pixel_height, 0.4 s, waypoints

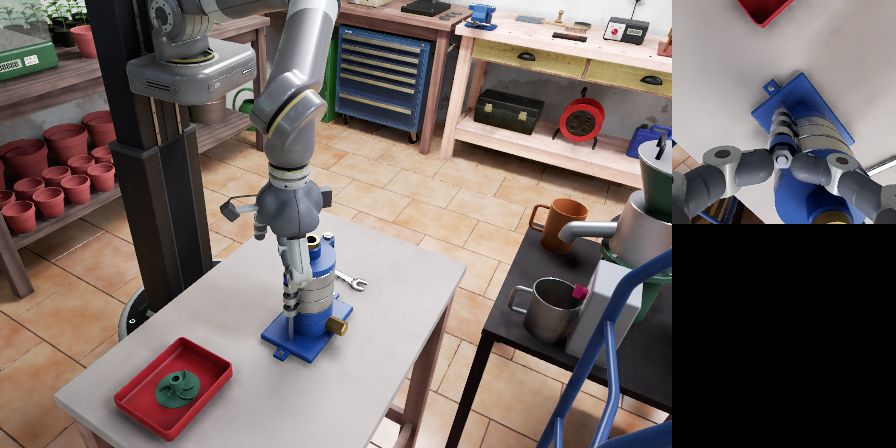R -50 531 611, 0 100 0, -31 0 95, 12, tips 0 -20 158, 30 110 168, 0 15 160, -30 110 168. Camera 713, 3 58 82, 100 -5 0

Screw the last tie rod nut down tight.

R289270181500496500509t500496500i500507495m500505500r500508494
